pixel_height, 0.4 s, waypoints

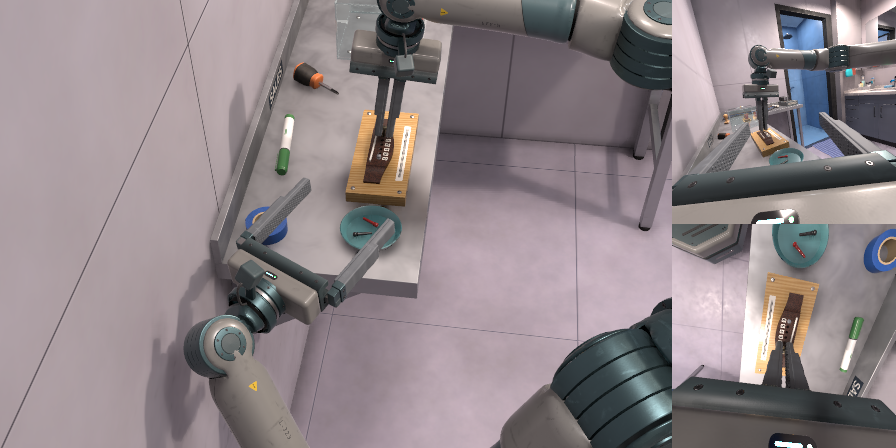R 42 960 1130, -11 99 6, -99 -12 12, 6. L -23 890 879, 59 -8 80, 80 0 -60, 128. Camera 1014, -3 72 69, 100 4 0

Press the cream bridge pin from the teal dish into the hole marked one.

R382124056476535508494 L342209124500500500500
